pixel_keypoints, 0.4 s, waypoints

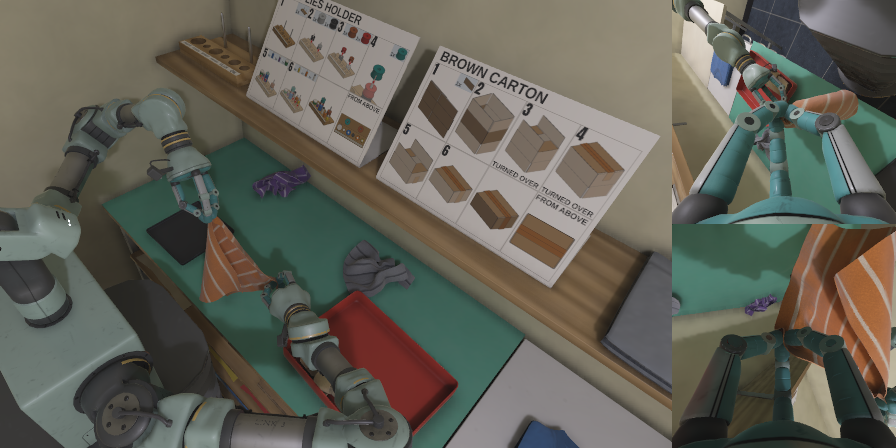R -142 143 1054, -39 -34 86, -63 -59 -51, 0, tips 0 -8 143, 8 4 143, -6 1 142. L -276 -20 938, 37 92 13, -93 37 -1, 1, tips 0 8 147, 8 3 148, 5 -8 144. Base. Camera 1043, 6 -70 -71

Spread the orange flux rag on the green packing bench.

R466587479453574488441564482t500518488i474486479m521490483 L336409509350490528375473527t500472481i463514468m521523475 B500500500
